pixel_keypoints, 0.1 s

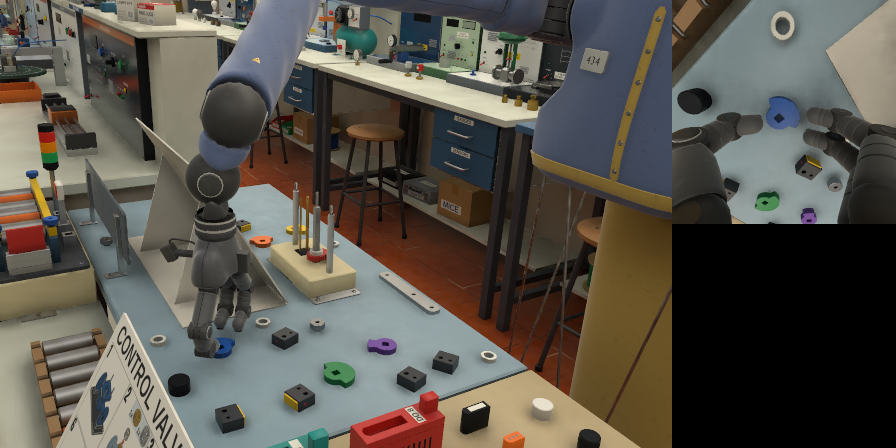R -179 178 1017, -2 93 37, 22 -36 91, 49, tips 0 -37 160, 15 35 161, -15 35 161. Base. Camera 567, 3 -93 -37

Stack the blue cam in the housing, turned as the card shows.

R383574502376695499394659503t500500500i500501500m500500500
